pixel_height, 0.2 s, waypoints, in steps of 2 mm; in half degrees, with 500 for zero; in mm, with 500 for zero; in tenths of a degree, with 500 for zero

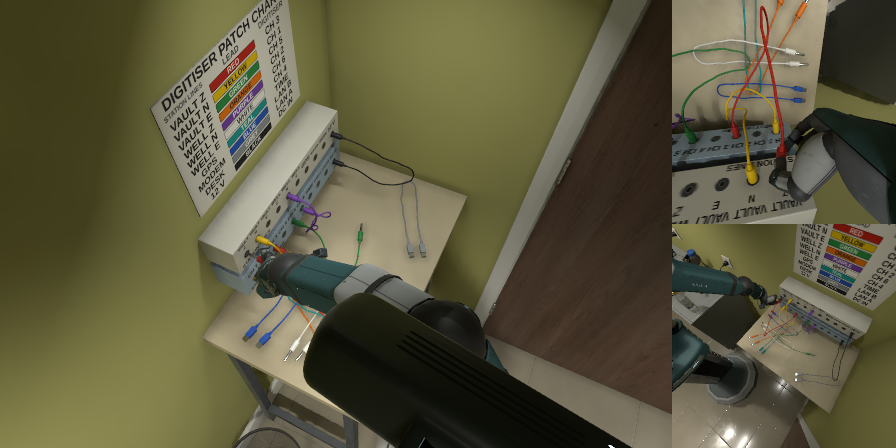R -201 919 546, -40 34 86, -19 88 -43, 3, tips 18 33 107, 19 57 109, 7 45 63. Base. Camera 2004, -3 82 57, 100 4 0

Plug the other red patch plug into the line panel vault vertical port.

R259259543500500500497t501518489i504482488m500500500 B500500500
